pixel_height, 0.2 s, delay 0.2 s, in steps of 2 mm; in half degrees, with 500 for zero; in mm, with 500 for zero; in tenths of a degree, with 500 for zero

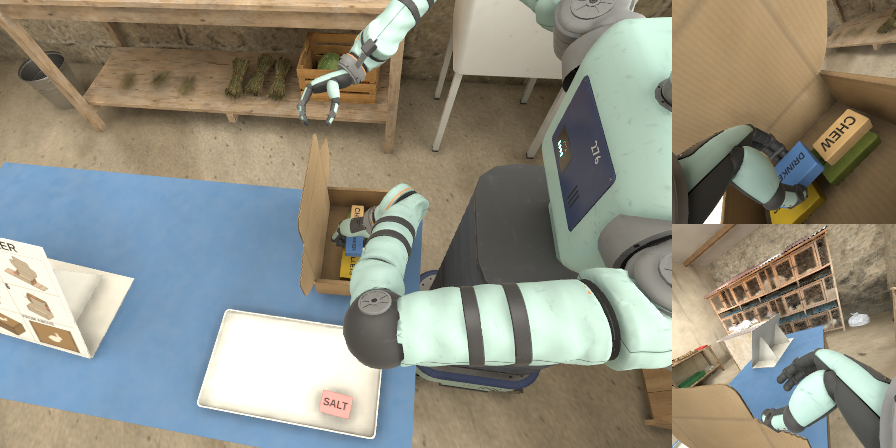R -77 551 555, -18 41 -89, -98 3 21, 35, tips 12 15 105, 18 63 105, 3 63 106. L -9 755 374, 0 100 0, 99 0 -11, 35, tips 13 -15 104, 17 -63 105, 4 -63 105. Base. Camera 1616, -6 87 49, 100 7 0

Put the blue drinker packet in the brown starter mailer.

R316119533500500500500t500501499i500500499m500501500 L353244420501500500485t501489498i500506499m500504499 B500500500
